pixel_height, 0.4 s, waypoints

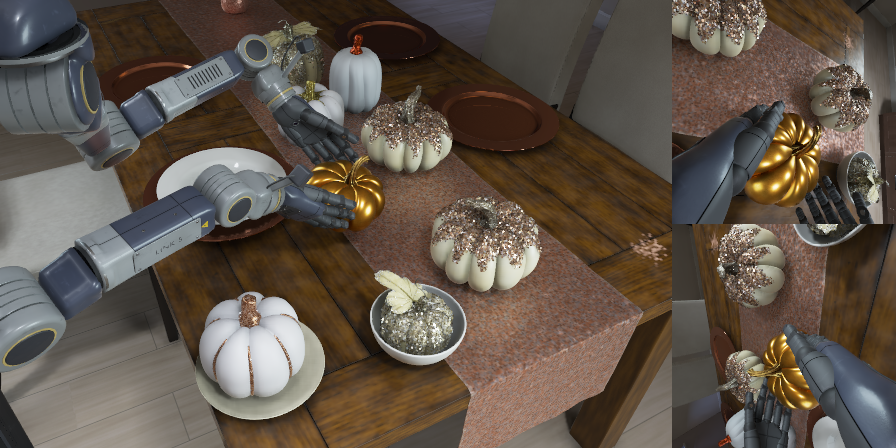R -17 595 847, 29 -4 96, 52 85 -12, 28, tips 56 104 74, 26 141 101, 4 154 100, -16 145 97, -40 122 87. L -11 628 918, 27 37 -89, -63 -63 -45, 30, tips 56 -104 75, 27 -143 97, 5 -153 102, -18 -146 96, -40 -123 85. Camera 794, 1 64 76, 100 -1 0

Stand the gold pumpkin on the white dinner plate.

R274151203503479499499t501500500i501502497m499496504r499489510l499502497 L277150166497484500499t499500501i500500500m500500501r502514513
